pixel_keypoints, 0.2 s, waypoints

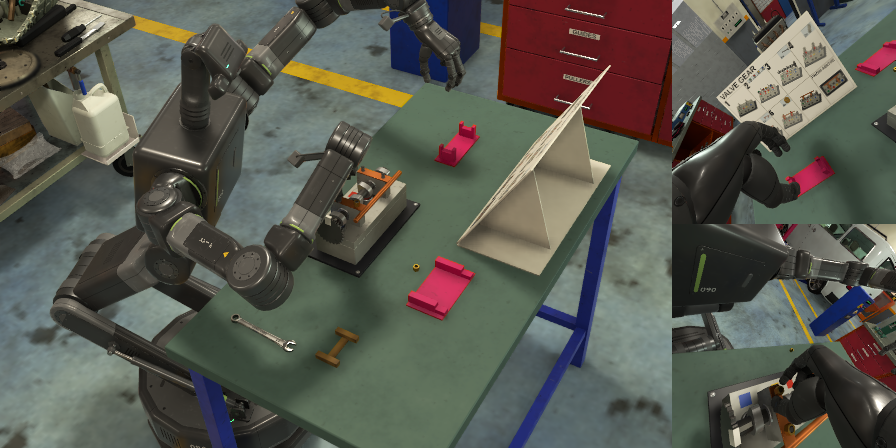R 0 -70 1770, 6 74 67, -21 -64 74, 9, tips 15 30 125, 15 64 125, 7 44 74, -10 40 66, -22 39 60. L 241 -334 1934, 7 74 67, -81 -34 47, 46, tips 14 -16 125, 24 -76 125, 6 -77 125, -10 -40 66, -21 -39 59. Camera 2119, -7 -74 -67

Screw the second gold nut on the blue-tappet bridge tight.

R496383500502458499498443501t500500500i500498500m500500499r500500499l501501500 L602217500588280501614292499t500500499i500500500m500500500r500500499l500500500
